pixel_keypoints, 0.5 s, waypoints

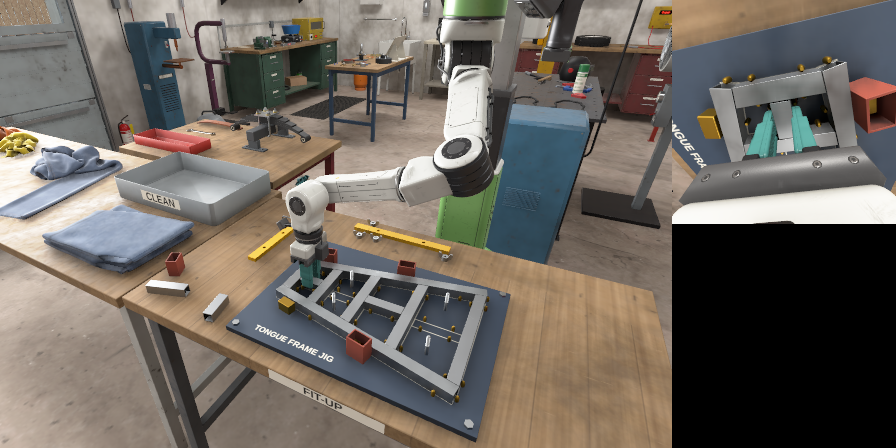R -64 140 992, 1 87 50, 48 -44 76, 24. Base. Camera 658, -1 -87 -50

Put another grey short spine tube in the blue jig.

R472522501468590494481571507 B500500500
